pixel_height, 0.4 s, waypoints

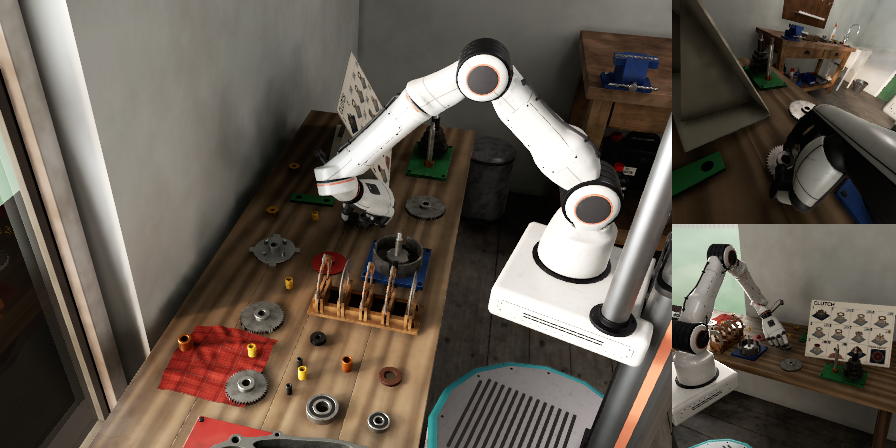R 81 1000 1388, -15 92 35, 91 -1 41, 13, tips 24 42 154, 25 91 156, 9 62 91, -14 58 82, -31 59 74. Base. Camera 1008, 1 59 81, 100 -1 0

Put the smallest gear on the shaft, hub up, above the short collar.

R362213020500500500487t501512495i501488496m500503497r499502497l500500498 B499500500
